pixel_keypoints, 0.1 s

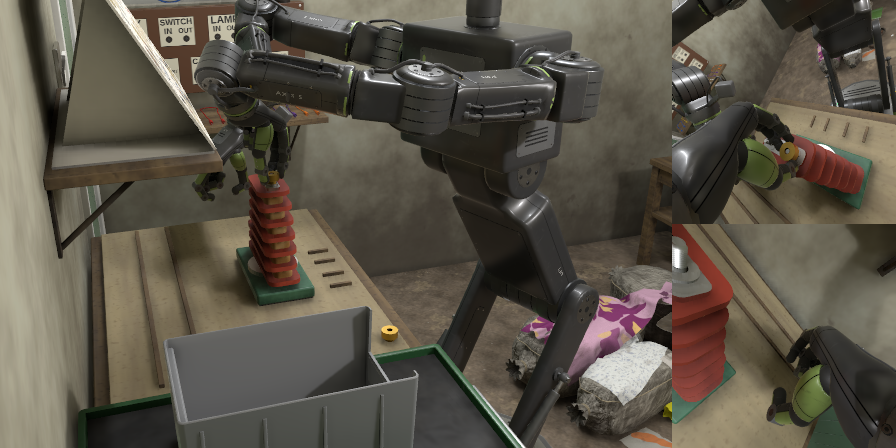R -214 -47 1405, 0 92 40, -80 24 -55, 23, tips 17 20 106, 17 73 107, 6 44 74, -10 40 66, -22 39 59. L -110 -85 1238, 1 92 40, -39 37 -84, 20, tips 15 -28 124, 24 -65 126, 5 -63 125, -10 -43 56, -22 -42 51. Base. Camera 630, -1 -92 -40

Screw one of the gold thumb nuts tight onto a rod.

R383372500398458501376467499t500500500i500500500m500500499r500500500l501499499 L430318500429431496439416504t500505500i500495499m500494500r500500501l500500500 B500500500
